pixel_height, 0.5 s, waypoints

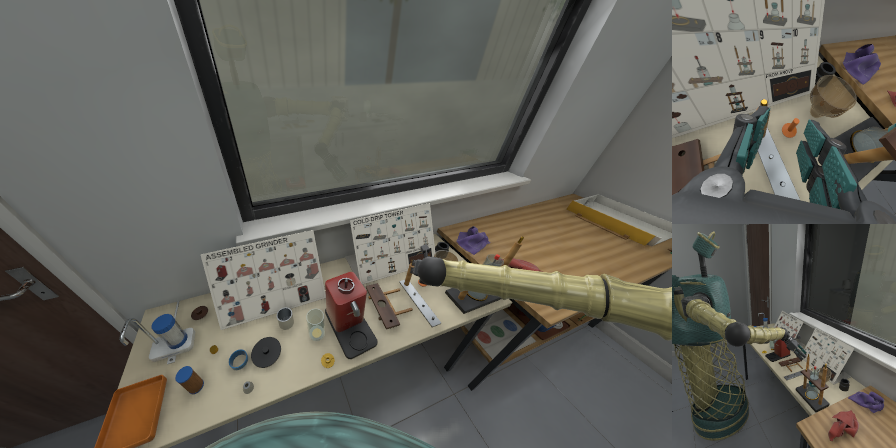R 339 670 596, 24 71 67, 94 0 -33, 48. Base. Camera 838, 0 60 80, 100 0 0

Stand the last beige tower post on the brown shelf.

R410274120500496500500 B500500500
